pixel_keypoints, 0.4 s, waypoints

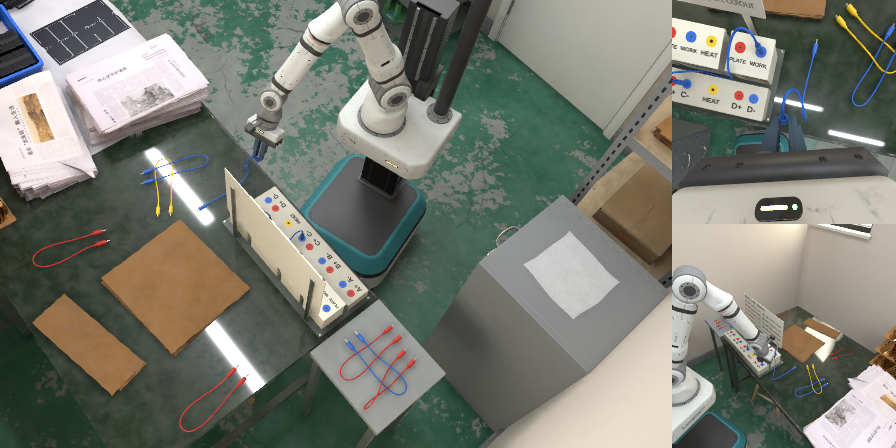R -243 -215 2060, -28 70 66, -84 -51 19, 11. Base. Camera 1888, 10 -49 -87

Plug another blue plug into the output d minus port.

R435371514433425502426424499
